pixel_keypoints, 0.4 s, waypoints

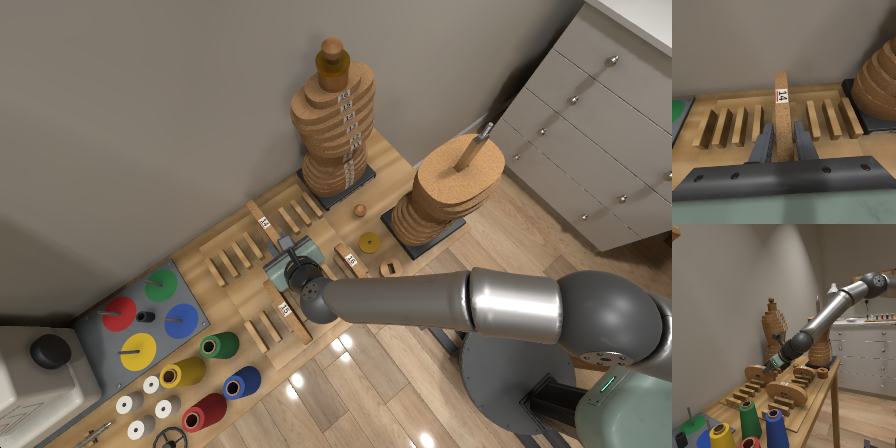R -131 41 699, -48 -40 78, 79 -58 19, 26. Base. Camera 756, -2 -34 -94

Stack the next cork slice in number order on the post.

R461563506437527508444519501 B500500500
